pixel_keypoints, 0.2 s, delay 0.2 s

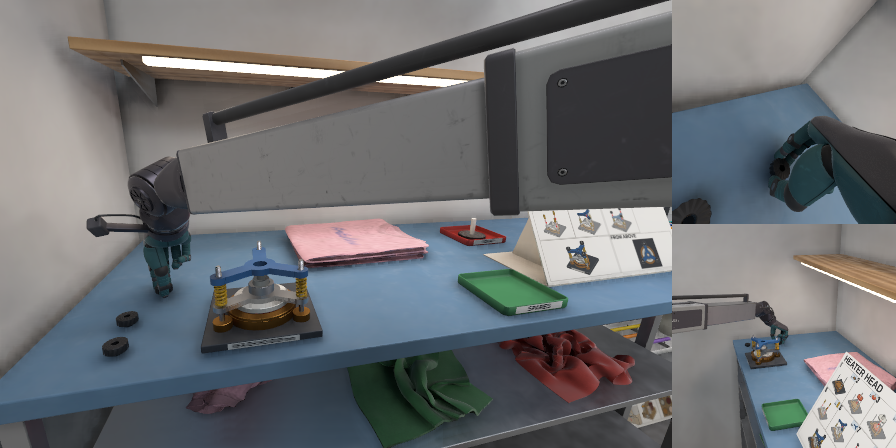R -322 115 586, -2 96 27, -53 -24 81, 21, tips 15 29 122, 24 64 123, 7 65 123, -8 30 74, -17 31 66. Base. Camera 291, 2 -96 -26

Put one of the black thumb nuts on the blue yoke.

R316448465327549478324543456t502518494i498490498m499490496r500498494l501499495 B500500500
